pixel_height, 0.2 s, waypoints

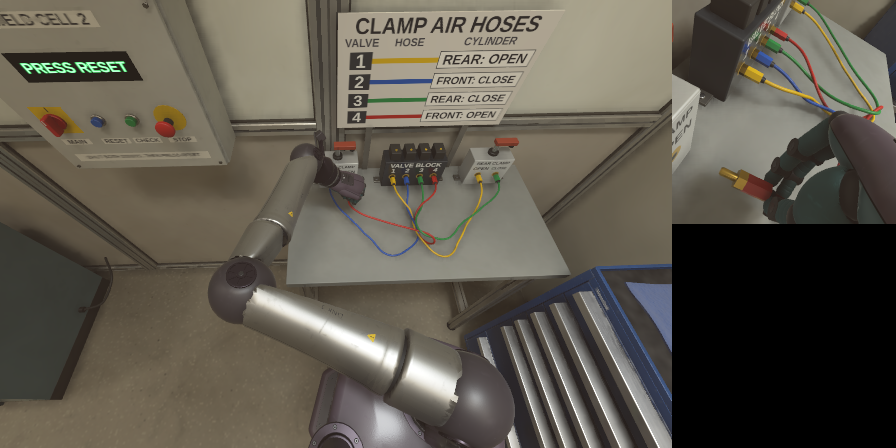R 44 680 535, 0 98 18, 100 0 1, 5, tips 15 33 125, 24 53 126, 7 51 127, -10 43 56, -22 42 51. Base. Camera 761, 0 84 54, 100 0 0

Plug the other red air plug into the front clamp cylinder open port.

R349192059485506501495t501513496i499495498m499492496r500500500l500500500 B500500500
